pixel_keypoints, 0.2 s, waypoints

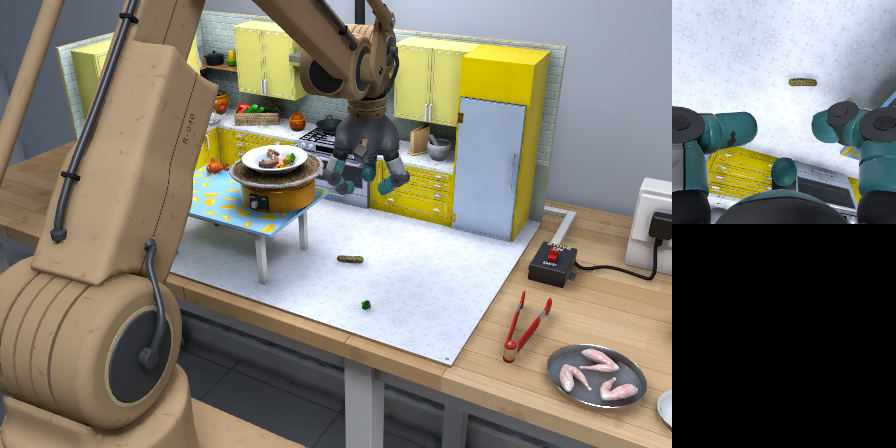R 51 -65 1081, 2 88 47, -79 -27 55, 46, tips 0 -33 109, 30 17 110, -29 17 110. Camera 615, -2 -88 -47

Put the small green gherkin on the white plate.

R523376527539483527509469524t500501500i499499499m502499499
